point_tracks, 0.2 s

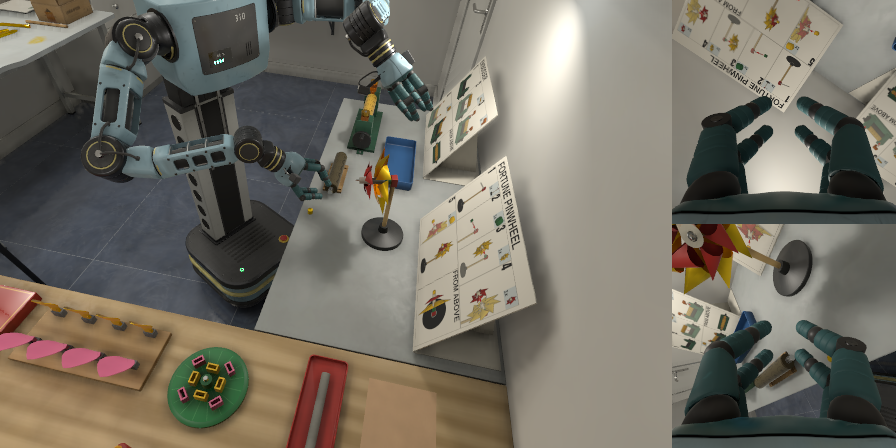R -43 -101 975, 73 38 57, -57 79 20, 24, tips 19 -20 131, 19 20 131, -19 20 131, -19 -21 131. L 191 -262 844, 60 75 27, -7 -28 96, 25, tips 19 21 131, 19 -20 131, -19 -21 131, -19 21 131. Base. Camera 1535, 6 -69 -73
0: (282.5, 163.9, 0.906)
1: (323.6, 178.4, 0.970)
2: (314.1, 192.0, 0.979)
3: (0.019, -0.020, 0.131)
4: (0.019, 0.020, 0.131)
5: (-0.019, 0.020, 0.131)
6: (-0.019, -0.021, 0.131)
10: (388.7, 64.1, 0.812)
11: (415.0, 109.5, 0.866)
12: (420.6, 109.2, 0.823)
13: (0.019, 0.021, 0.131)
14: (0.019, -0.020, 0.131)
15: (-0.019, -0.021, 0.131)
16: (-0.019, 0.021, 0.131)
base: (0.000, 0.000, 0.000)

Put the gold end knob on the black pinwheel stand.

0: (280.8, 168.1, 0.917)
1: (320.9, 179.8, 0.987)
2: (313.5, 194.7, 0.988)
5: (-0.019, 0.021, 0.131)
10: (388.7, 64.1, 0.812)
11: (415.0, 109.5, 0.866)
12: (420.7, 109.2, 0.823)
